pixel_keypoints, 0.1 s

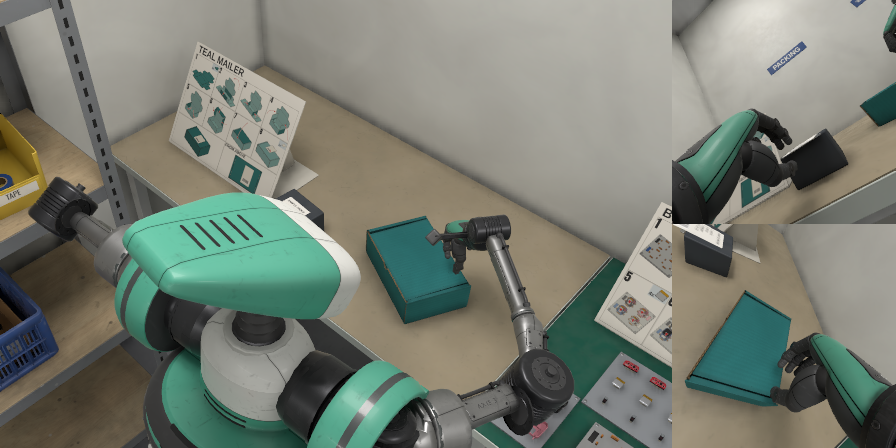R 256 80 1543, -1 72 69, -16 -69 71, 30, tips 15 24 125, 21 69 125, 4 69 126, -12 69 122, -27 72 109. L -210 18 1685, 66 -8 74, -35 84 40, 24, tips 15 -27 125, 24 -66 126, 6 -66 125, -10 -40 66, -21 -39 60. Base. Camera 1269, 0 -72 -70

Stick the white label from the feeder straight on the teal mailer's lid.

R623494500619564502613543499t500501500i500500500m500500499r500500500l500501500 L376515503413522504419495502t500500500i500500500m500500500r500500500l499500500 B500500500
